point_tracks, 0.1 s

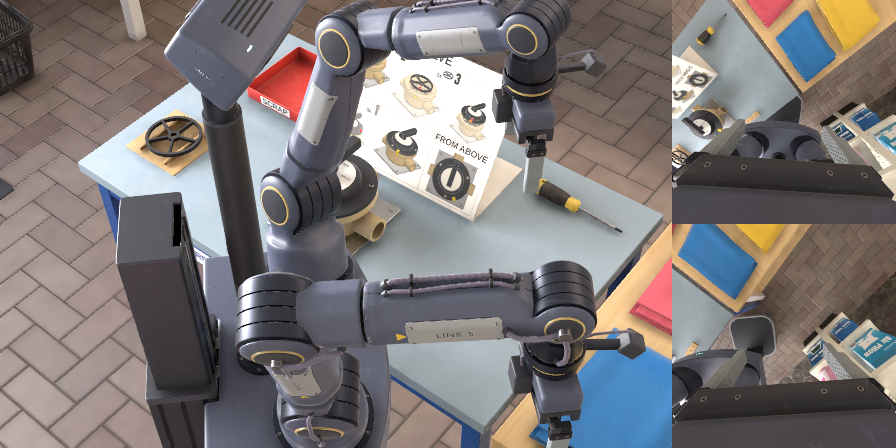R 252 235 1249, 5 68 73, 10 72 -68, 110. L 261 -97 1434, 5 68 73, 9 72 -68, 110. Base. Camera 1540, -5 -68 -73
0: (551.0, 357.7, 1.162)
1: (528.8, 371.3, 1.294)
2: (553.6, 461.9, 1.205)
10: (528.1, 87.4, 1.346)
11: (531.1, 186.2, 1.390)
12: (510.8, 123.5, 1.478)
base: (0.000, 0.000, 0.000)

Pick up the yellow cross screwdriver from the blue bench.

0: (551.9, 358.4, 1.162)
1: (529.7, 371.9, 1.294)
2: (554.5, 462.5, 1.205)
10: (529.7, 88.2, 1.349)
11: (532.2, 186.7, 1.393)
12: (512.3, 124.0, 1.481)
